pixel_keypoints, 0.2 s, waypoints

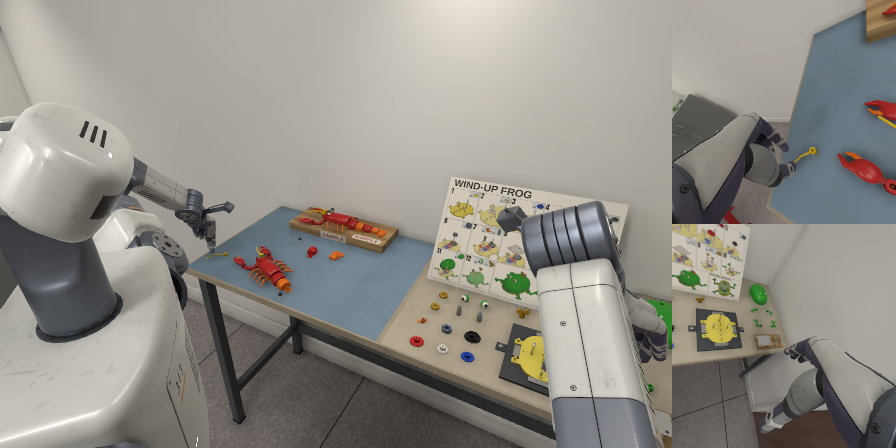R 327 166 503, 3 88 48, 96 -17 24, 96, tips 15 -12 123, 21 106 124, 4 106 125, -13 107 122, -28 104 102. L -398 70 1250, 4 88 47, 16 46 -87, 8, tips 15 -30 125, 15 -63 125, 6 -44 74, -10 -40 66, -21 -39 59. Base. Camera 685, -3 -88 -48

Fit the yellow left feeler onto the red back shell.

R778577500 L372484504378538501380529507t500500500i500499500m500500499r500500499l499500500 B500500500
